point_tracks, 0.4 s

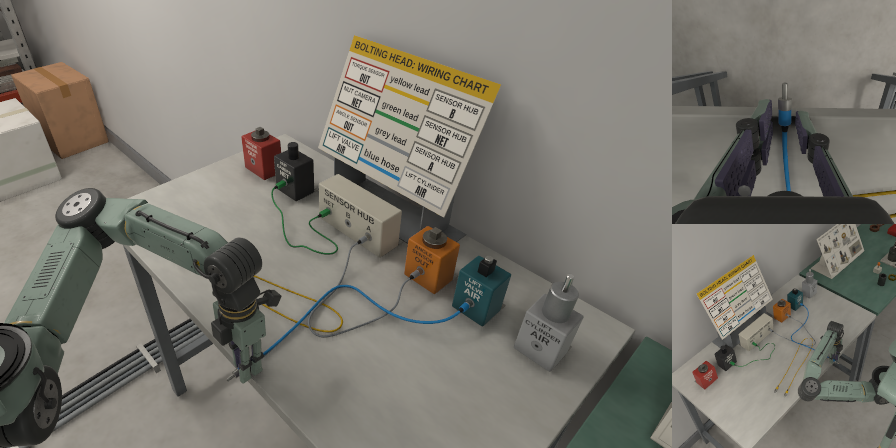R -172 262 928, -4 80 59, -69 -45 57, 26. Base. Camera 801, 1 -78 -62
0: (238.6, 318.7, 0.857)
1: (250.8, 370.2, 0.915)
2: (236.5, 355.3, 0.941)
base: (0.000, 0.000, 0.000)

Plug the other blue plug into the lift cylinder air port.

0: (238.5, 318.7, 0.857)
1: (246.7, 365.9, 0.922)
2: (240.5, 359.4, 0.934)
